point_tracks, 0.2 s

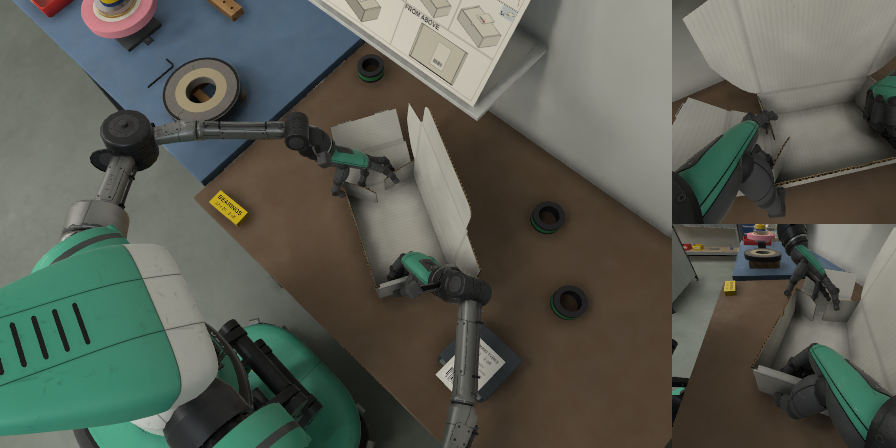R 127 133 1173, -38 53 76, -25 -85 47, 6, tips 14 33 124, 21 55 124, 4 55 124, -12 58 121, -27 56 109. L 53 -66 1241, 16 78 60, -92 34 -20, 96, tips -5 -13 115, 30 -134 105, 3 -133 106, -12 -55 124, -31 -125 83. Base. Camera 1183, -11 -37 -92
0: (422.0, 258.0, 1.082)
1: (395.9, 290.6, 1.167)
2: (392.2, 279.6, 1.179)
3: (0.014, 0.033, 0.124)
4: (0.021, 0.055, 0.124)
5: (0.004, 0.055, 0.124)
6: (-0.012, 0.058, 0.121)
7: (-0.027, 0.056, 0.109)
10: (350.7, 148.5, 1.169)
11: (335.0, 202.7, 1.230)
12: (381.4, 185.7, 1.252)
13: (-0.005, -0.013, 0.115)
14: (0.030, -0.134, 0.105)
15: (0.003, -0.133, 0.106)
16: (-0.012, -0.055, 0.124)
17: (-0.031, -0.125, 0.083)
base: (0.000, 0.000, 0.000)

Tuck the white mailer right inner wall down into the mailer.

0: (424.3, 261.8, 1.105)
1: (396.1, 292.9, 1.188)
2: (393.3, 284.4, 1.198)
3: (0.017, 0.046, 0.121)
4: (0.020, 0.051, 0.124)
5: (0.004, 0.051, 0.124)
7: (-0.028, 0.056, 0.109)
10: (352.0, 148.9, 1.172)
11: (335.6, 203.0, 1.232)
12: (381.9, 186.6, 1.256)
13: (-0.004, -0.015, 0.115)
14: (0.026, -0.132, 0.107)
15: (0.006, -0.129, 0.108)
16: (-0.012, -0.053, 0.123)
17: (-0.031, -0.125, 0.084)
